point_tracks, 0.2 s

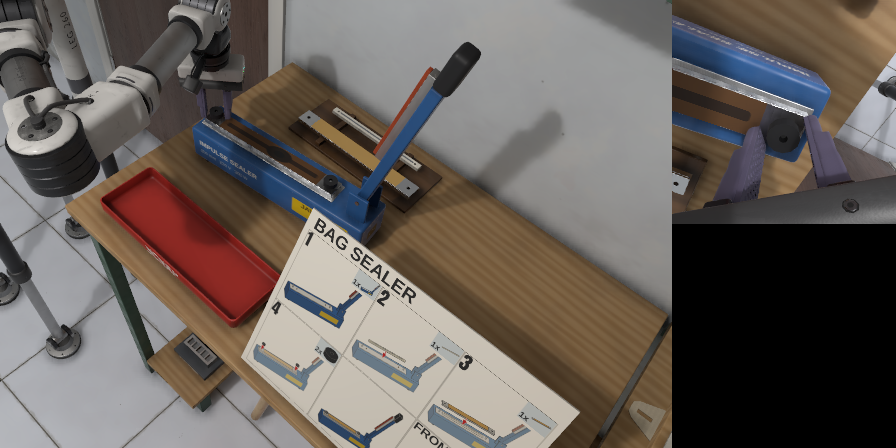R -230 -217 1142, -9 59 81, -100 -6 -7, 34. Base. Camera 1725, 9 -59 -81
0: (210.0, 59.0, 1.046)
1: (229.2, 110.7, 1.144)
2: (200.7, 108.6, 1.141)
base: (0.000, 0.000, 0.000)

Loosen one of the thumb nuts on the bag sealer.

0: (209.7, 59.3, 1.045)
1: (226.2, 115.7, 1.135)
2: (203.9, 103.7, 1.149)
